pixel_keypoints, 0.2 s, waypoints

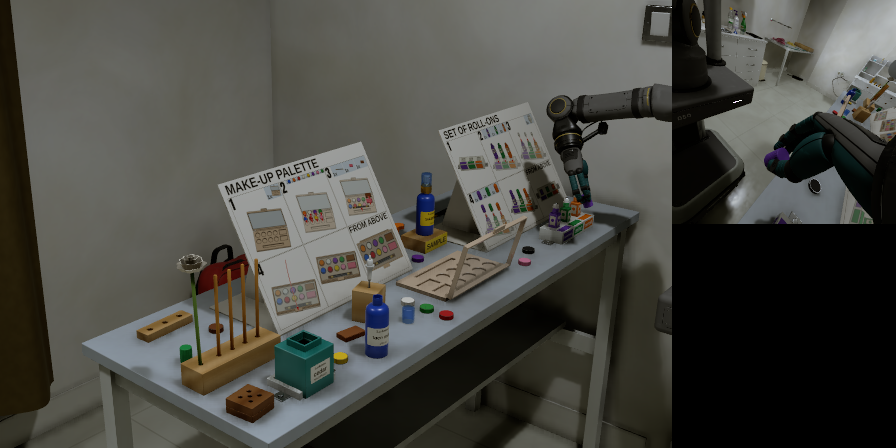R 569 -63 1947, 37 92 13, -43 30 -85, 13, tips 13 27 104, 18 52 105, 4 53 105. Base. Camera 739, 0 -94 -34

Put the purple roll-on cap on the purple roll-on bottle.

R725377520727450527726453533t501518494i499490496m500493497 B500499500
